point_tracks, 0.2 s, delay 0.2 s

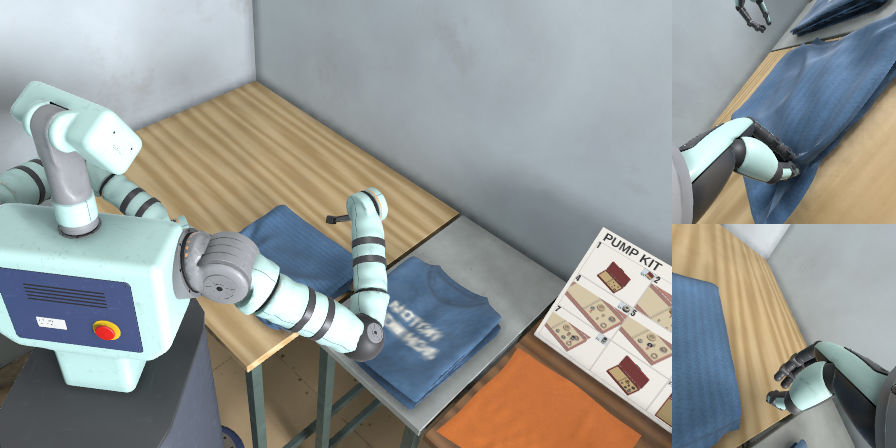R 60 16 1504, -4 69 72, 14 -71 69, 14, tips 12 26 105, 17 53 105, 3 52 105. L -277 118 1521, -5 71 70, -78 41 -47, 0, tips 13 -30 105, 18 -43 106, 4 -43 106. Base. Camera 1174, 5 -72 -69
0: (363.0, 194.5, 1.417)
1: (358.5, 234.6, 1.492)
2: (360.1, 224.8, 1.515)
3: (0.012, 0.026, 0.105)
4: (0.017, 0.053, 0.105)
5: (0.003, 0.052, 0.105)
10: (220.1, 236.6, 1.437)
11: (220.7, 271.9, 1.516)
12: (227.7, 268.3, 1.526)
13: (0.013, -0.030, 0.105)
14: (0.018, -0.043, 0.106)
15: (0.004, -0.043, 0.106)
base: (0.000, 0.000, 0.000)

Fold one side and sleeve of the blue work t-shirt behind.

0: (363.0, 194.4, 1.417)
1: (358.4, 234.7, 1.492)
2: (360.0, 224.7, 1.516)
3: (0.013, 0.026, 0.105)
4: (0.018, 0.052, 0.105)
5: (0.003, 0.053, 0.105)
10: (219.8, 236.1, 1.436)
11: (220.5, 271.4, 1.515)
12: (227.4, 267.9, 1.524)
13: (0.015, -0.054, 0.095)
14: (0.016, -0.026, 0.098)
15: (0.004, -0.035, 0.101)
